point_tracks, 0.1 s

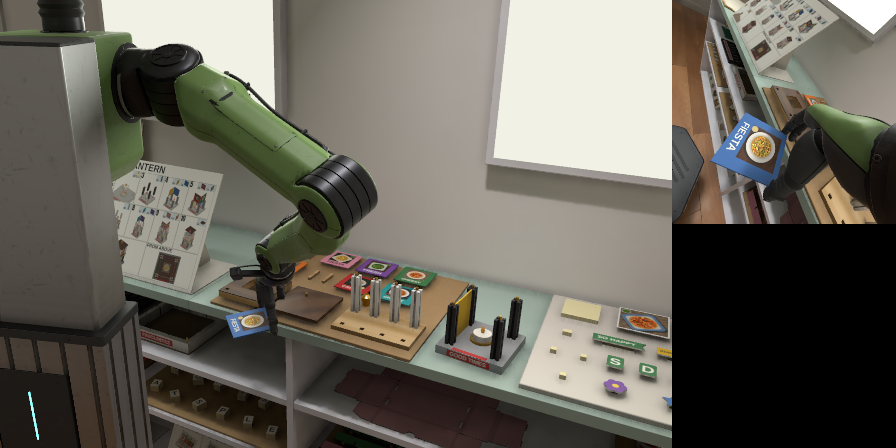R -135 186 1254, 3 92 40, -26 -38 89, 81, tips 15 -2 125, 24 95 125, 6 93 126, -10 42 59. Base. Camera 685, 1 -94 -35
0: (264.3, 261.6, 1.206)
1: (272.8, 327.3, 1.209)
2: (264.7, 301.9, 1.299)
3: (0.015, -0.002, 0.125)
4: (0.024, 0.095, 0.125)
5: (0.006, 0.093, 0.126)
6: (-0.010, 0.042, 0.059)
base: (0.000, 0.000, 0.000)

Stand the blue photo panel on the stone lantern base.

0: (264.1, 261.4, 1.207)
1: (272.1, 325.1, 1.216)
2: (265.2, 303.4, 1.293)
3: (0.016, 0.004, 0.126)
4: (0.023, 0.090, 0.126)
base: (0.000, 0.000, -0.043)
